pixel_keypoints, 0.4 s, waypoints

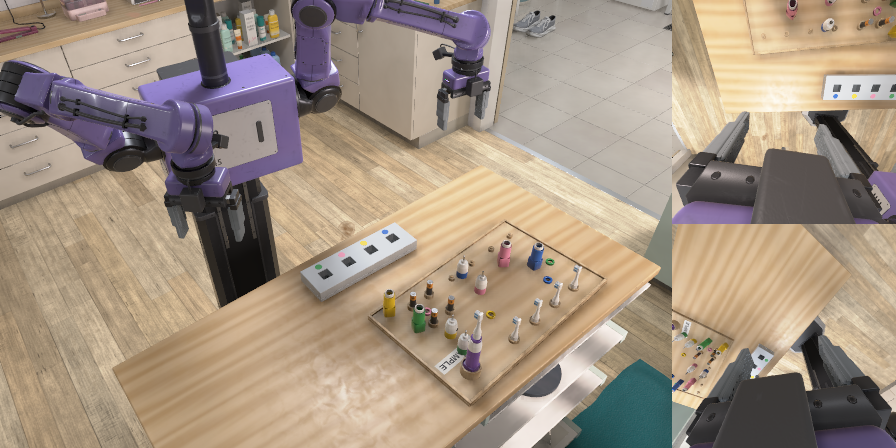R -222 11 981, 5 75 65, -99 -5 13, 94. L 297 -252 1313, 5 76 65, -91 30 -28, 94. Base. Camera 1004, -5 -76 -65

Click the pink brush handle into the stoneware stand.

R361426500406510500344505500 L649343498631412508655407488 B500500500
